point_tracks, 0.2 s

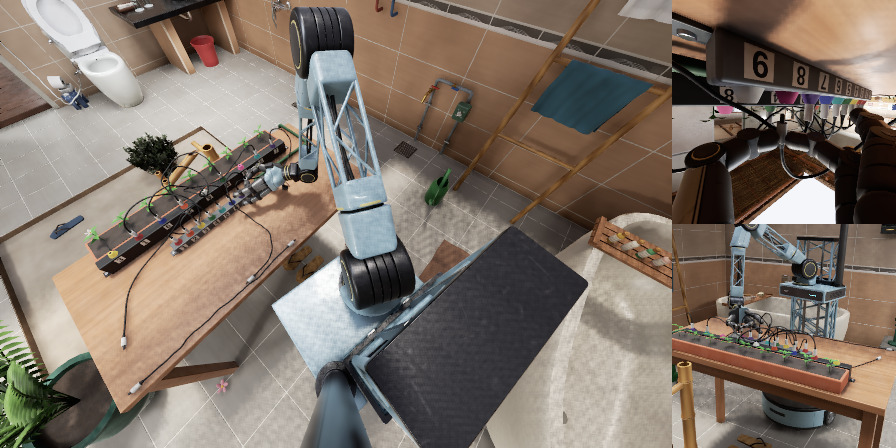R -381 -185 954, -97 12 20, 1 87 -49, 5, tips 0 -17 160, 30 94 176, 0 11 160, -30 95 176. Base. Camera 831, 0 -49 -87
0: (271.3, 174.9, 0.930)
1: (246.0, 177.2, 0.960)
2: (244.9, 181.8, 0.948)
3: (0.000, -0.017, 0.160)
4: (0.030, 0.094, 0.176)
5: (0.000, 0.011, 0.160)
6: (-0.030, 0.095, 0.176)
base: (0.000, 0.000, 0.000)

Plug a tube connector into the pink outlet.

0: (271.6, 177.4, 0.938)
1: (246.3, 179.9, 0.966)
2: (245.4, 183.6, 0.956)
3: (0.000, 0.009, 0.139)
5: (0.000, -0.026, 0.130)
